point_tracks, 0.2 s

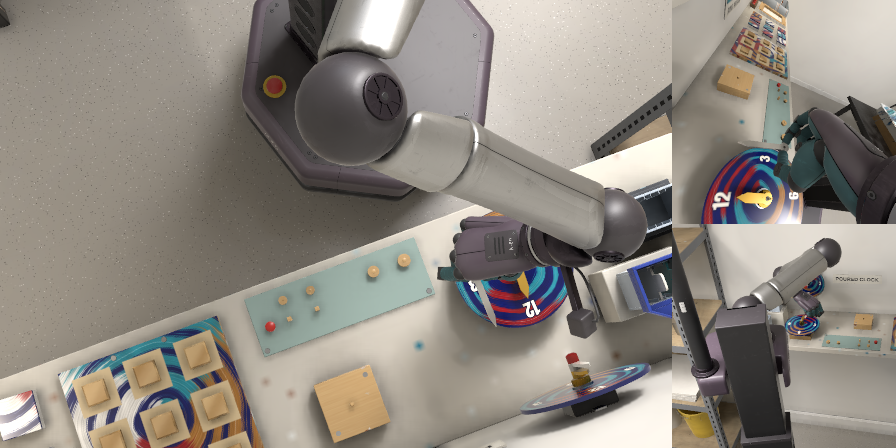R 175 66 1221, -3 23 97, -100 2 -3, 3, tips 17 33 106, 19 58 108, 6 45 62, -11 42 56, -22 42 51. Base. Camera 1320, 1 -13 -99
0: (489.6, 255.8, 1.104)
1: (481.2, 274.3, 1.221)
2: (463.1, 274.7, 1.220)
3: (0.017, 0.033, 0.106)
4: (0.019, 0.058, 0.108)
5: (0.006, 0.045, 0.062)
6: (-0.011, 0.042, 0.056)
7: (-0.022, 0.042, 0.051)
base: (0.000, 0.000, 0.000)

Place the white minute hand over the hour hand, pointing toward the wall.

0: (532.4, 240.4, 1.107)
1: (519.4, 262.7, 1.223)
2: (503.8, 261.8, 1.223)
3: (0.018, 0.038, 0.104)
4: (0.019, 0.053, 0.105)
5: (0.006, 0.044, 0.063)
6: (-0.011, 0.043, 0.056)
